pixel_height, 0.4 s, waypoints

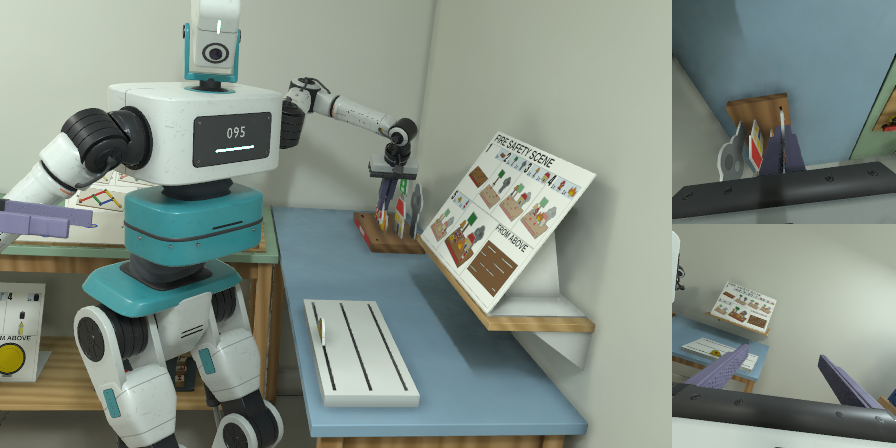R -336 295 855, 99 7 12, 14 -21 -97, 128. L 181 491 1821, -7 90 44, -99 -1 -15, 5. Base. Camera 639, 3 29 96, 100 -9 0

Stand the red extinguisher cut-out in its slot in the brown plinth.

R071222344500500500500 L379215103502500500496 B500500500
